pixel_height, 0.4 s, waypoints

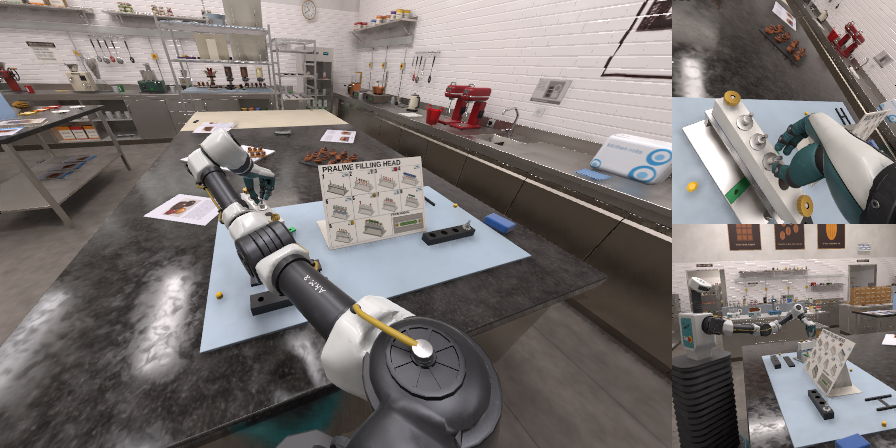R -240 372 661, 0 100 0, 44 0 90, 17, tips 14 29 125, 24 60 125, 6 62 126, -10 43 56, -22 42 51. Base. Head -58 34. Camera 563, 2 58 81, 100 -3 0

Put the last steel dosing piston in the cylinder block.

R253158322501500500512t501496500i500509500m501506500r500497509l500498508 B500500500
